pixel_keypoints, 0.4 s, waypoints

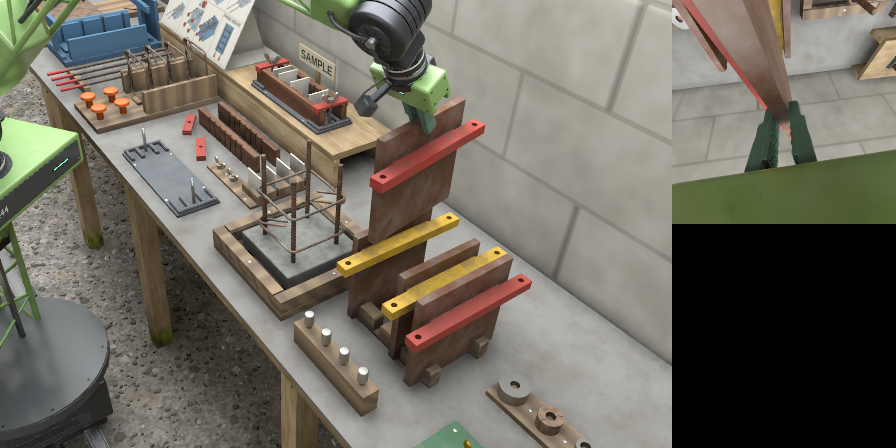R 143 -156 1098, 30 49 82, -72 -45 53, 14. Base. Camera 950, 5 -79 -61

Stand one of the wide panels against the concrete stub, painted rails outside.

R557253543565322555553320542 B500500500
